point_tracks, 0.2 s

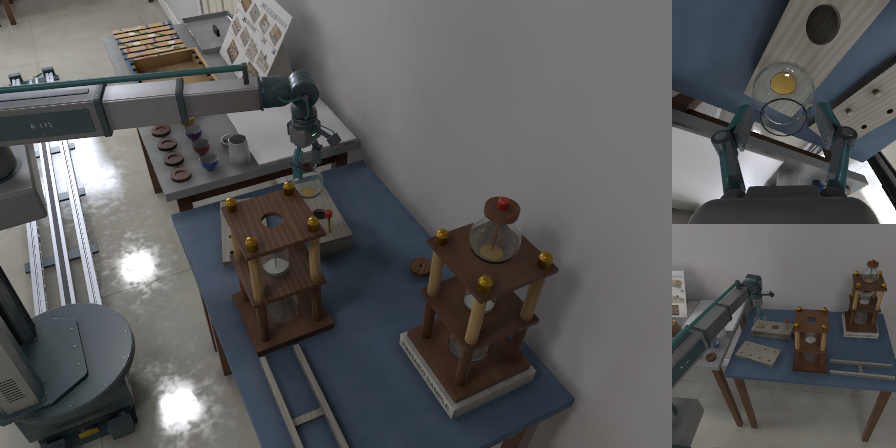R -76 -151 1481, 1 75 67, -57 55 -61, 70. Camera 1011, -1 -75 -67
0: (304.2, 126.9, 1.401)
1: (316.3, 157.8, 1.508)
2: (295.8, 174.4, 1.453)

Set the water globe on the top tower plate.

0: (304.1, 126.9, 1.401)
1: (313.3, 160.2, 1.500)
2: (299.0, 171.9, 1.461)
